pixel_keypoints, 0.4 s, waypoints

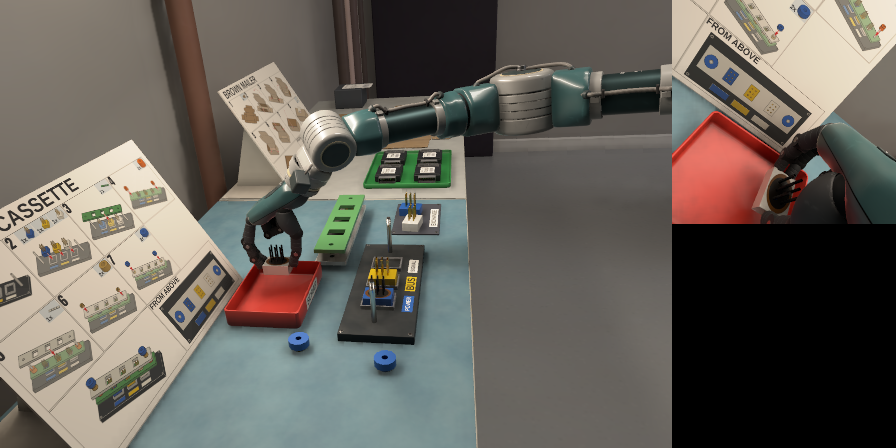R -98 59 890, 9 90 42, -97 0 23, 39, tips 15 19 124, 23 73 125, 7 73 125, -10 42 56, -22 42 51. Base. Camera 1325, -9 -90 -42

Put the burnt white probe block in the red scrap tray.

R431472512454571514430570510t501516497i499492499m500492498r500499501l500500500 B500500500
